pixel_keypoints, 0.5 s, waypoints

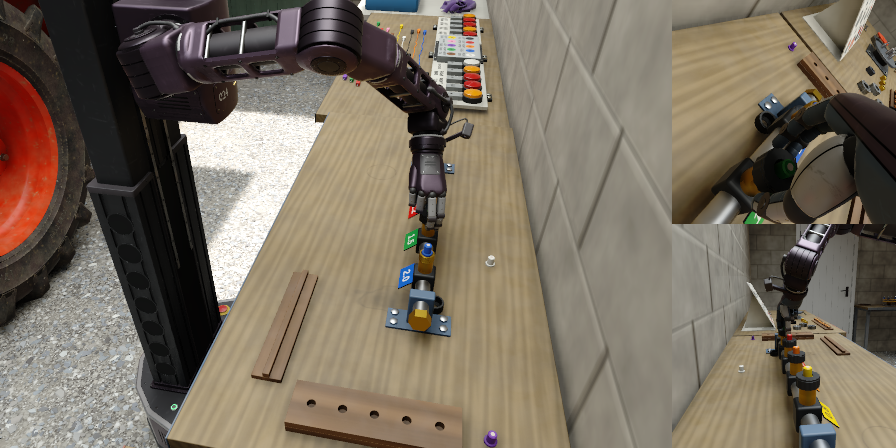R 174 -14 929, -1 80 60, -2 60 -80, 39, tips 13 14 105, 20 65 105, 6 65 105, -8 34 54, -18 33 48. Base. Camera 1495, 0 -80 -60

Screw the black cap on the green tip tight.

R601401500578476493608496509t500501500i501500500m500500500r499500502l500500501 B500500500
